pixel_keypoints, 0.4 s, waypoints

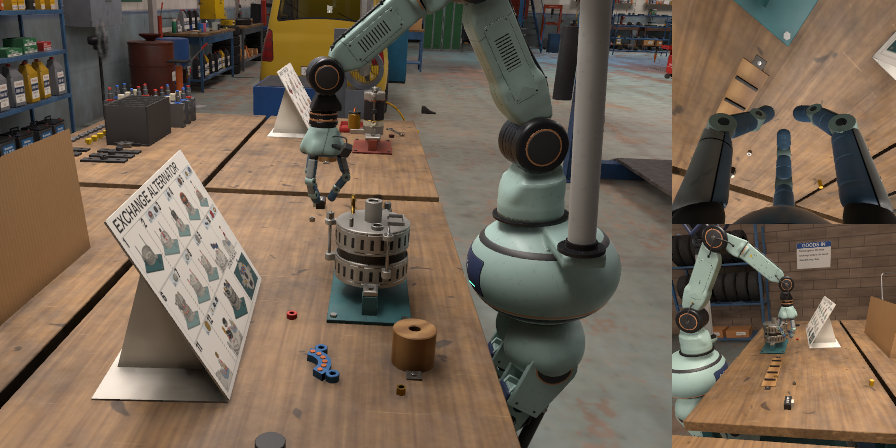R -32 -63 1394, -4 95 32, -100 -2 -6, 26, tips 0 -21 147, 18 10 147, -19 10 147. Base. Camera 536, 3 -95 -32

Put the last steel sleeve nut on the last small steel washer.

R482385563488459569474462556t500500500i499500500m500500500 B500500500
